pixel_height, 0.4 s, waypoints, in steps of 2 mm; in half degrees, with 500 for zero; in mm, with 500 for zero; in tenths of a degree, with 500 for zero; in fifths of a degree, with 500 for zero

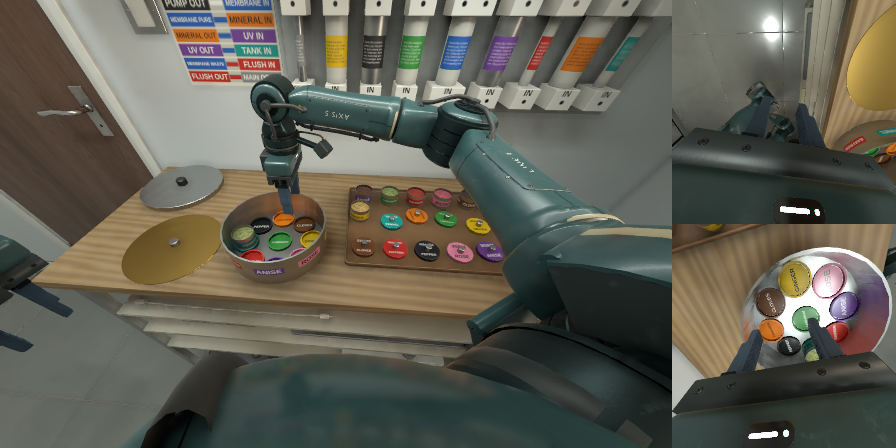R -102 319 411, 0 100 0, -7 0 -100, 64. L -393 302 119, 1 100 0, 32 0 95, 36. Base. Head -26 44. Camera 1252, 0 70 72, 100 0 0

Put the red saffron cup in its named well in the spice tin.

R349187464500516500500 B500500500
